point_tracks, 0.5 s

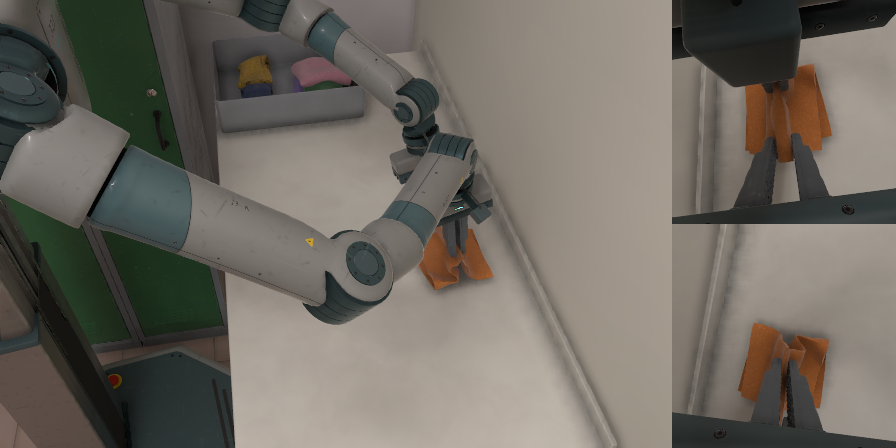R 233 46 1255, 18 60 78, -93 35 -6, 8. L 209 -13 1311, 26 80 55, -94 35 -6, 21. Base. Camera 1029, -1 -68 -73
0: (452.9, 208.4, 1.162)
1: (461.6, 244.2, 1.256)
2: (448.4, 249.3, 1.254)
10: (427.2, 166.5, 1.245)
11: (428.4, 220.0, 1.309)
12: (447.2, 213.0, 1.312)
base: (0.000, 0.000, 0.000)

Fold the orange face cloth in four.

0: (453.1, 208.3, 1.162)
1: (460.8, 244.6, 1.256)
2: (449.2, 249.0, 1.254)
10: (427.5, 166.2, 1.245)
11: (426.3, 220.7, 1.308)
12: (449.8, 211.9, 1.312)
